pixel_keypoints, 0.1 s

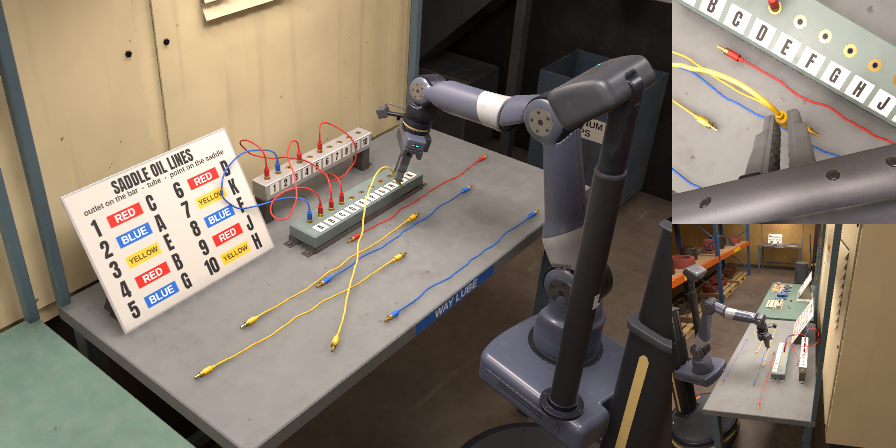R 151 -122 1917, -27 82 51, -5 -54 84, 10. Base. Camera 1937, 0 -84 -54

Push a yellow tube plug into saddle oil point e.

R566366507539423510539417505 B500500500
